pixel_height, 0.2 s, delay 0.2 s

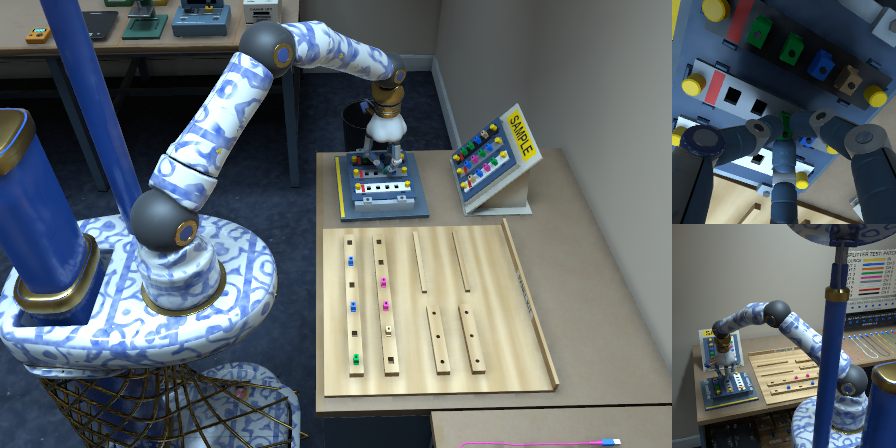R 112 888 1080, 2 100 -3, 100 -2 3, 8, tips 0 -10 146, 12 6 147, -11 6 146. Base. Camera 962, -1 71 70, 100 1 0

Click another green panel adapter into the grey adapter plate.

R384167064500500500492t500511494i481492489m518490489 B500500500
